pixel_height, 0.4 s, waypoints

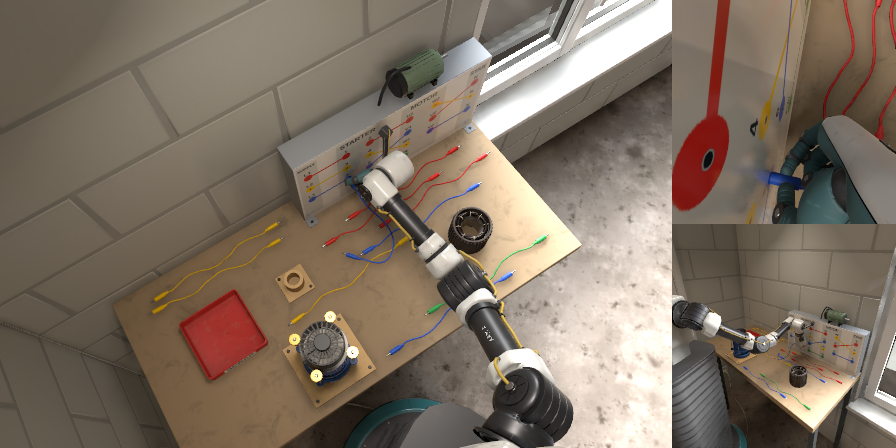R -30 1317 673, -85 51 10, 52 82 24, 0, tips 14 37 106, 18 57 109, 7 45 63, -10 43 56, -22 42 51. Base. Camera 1418, -4 92 39, 100 5 0

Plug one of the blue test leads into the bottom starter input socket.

R347183101501500500500t507527480i507472476m500500501r500500500l500500500 B500500500
